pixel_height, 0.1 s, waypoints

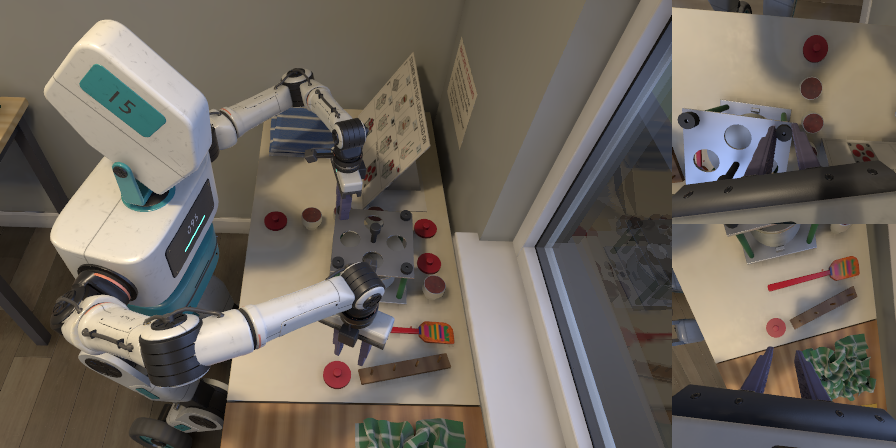R 76 979 446, 0 100 0, 91 0 -42, 40. L 65 1022 859, 0 100 0, -21 0 98, 29. Base. Camera 1172, 4 78 62, 100 -5 0

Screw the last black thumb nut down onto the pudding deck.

R350352193500499500500 L342209151499540501471 B500500500
